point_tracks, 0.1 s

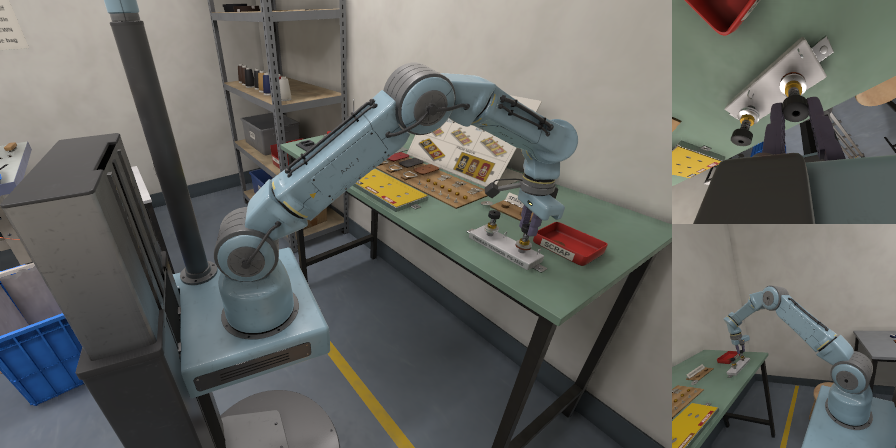R 441 0 837, 3 86 52, 10 51 -85, 24. Base. Camera 1386, -3 -86 -52
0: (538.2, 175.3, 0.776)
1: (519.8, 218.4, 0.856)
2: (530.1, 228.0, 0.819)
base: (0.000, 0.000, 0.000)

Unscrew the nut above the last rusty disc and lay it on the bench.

0: (535.8, 175.9, 0.776)
1: (516.0, 220.7, 0.850)
2: (529.7, 226.8, 0.825)
